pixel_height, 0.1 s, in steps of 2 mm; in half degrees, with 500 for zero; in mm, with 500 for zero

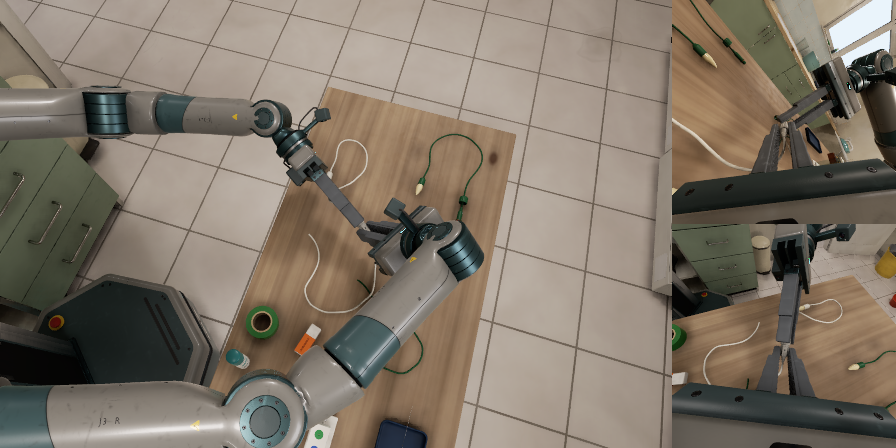R 59 846 333, -41 80 43, 73 0 68, 15. L 36 843 358, 65 29 -71, -7 -90 -43, 17. Camera 1742, 0 92 38, 100 0 0

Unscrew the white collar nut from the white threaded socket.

R367231448500500500485 L355218449455480548483
